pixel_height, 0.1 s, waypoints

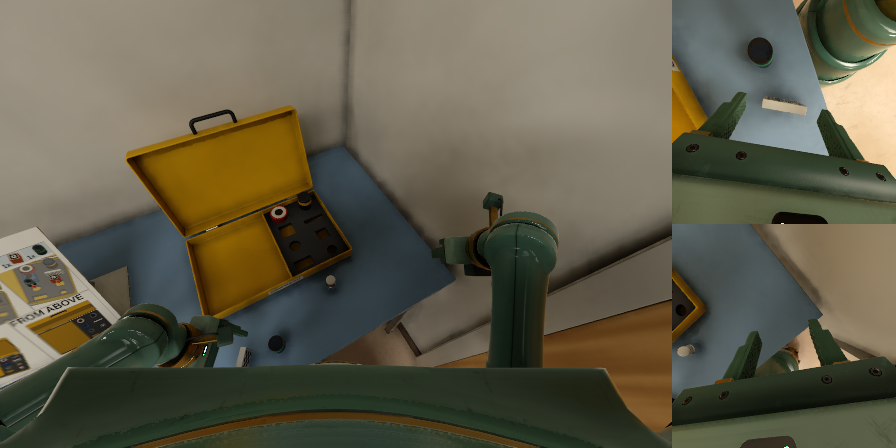R 253 492 255, 0 91 41, 100 -1 1, 59. L -212 590 62, 33 94 -4, -10 0 -100, 88. Base. Head 0 56. Camera 676, 0 83 56, 100 0 0

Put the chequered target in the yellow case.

R451252185 L237361060500499500500 B500500499 E499500
